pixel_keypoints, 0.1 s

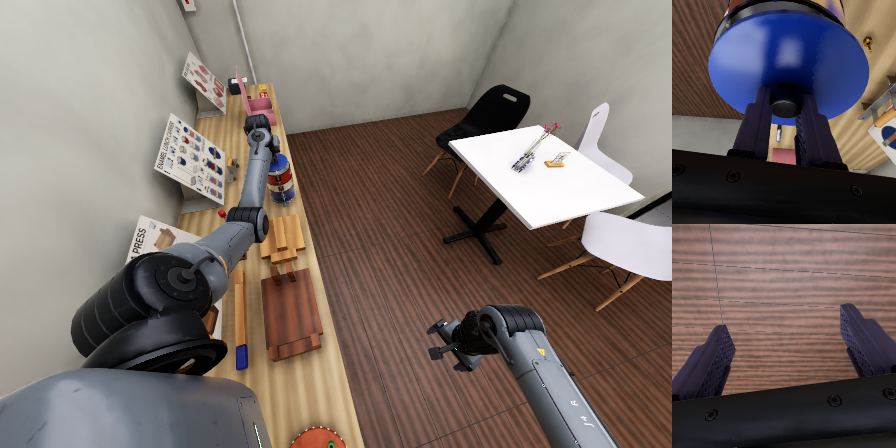R 315 357 648, 0 59 81, -50 -70 51, 94. L -272 -283 951, -6 20 98, -99 10 -8, 25. Base. Head 60 54. Camera 823, 0 -59 -81

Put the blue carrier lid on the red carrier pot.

R626673500622713500593655500 L431379510435402510440401508 B500500500 E500500
